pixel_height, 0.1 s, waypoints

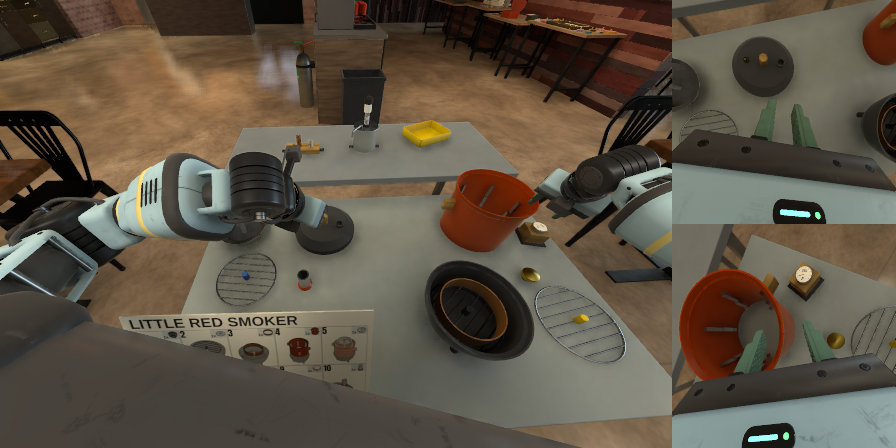R 550 414 418, 29 86 43, 67 14 -73, 52. L -51 364 340, 26 82 51, 90 0 -44, 22. Base. Head 12 49. Camera 628, 0 75 66, 100 0 0

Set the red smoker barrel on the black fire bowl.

R538209189501500501500 L312215264500502500500 B500500500 E499500
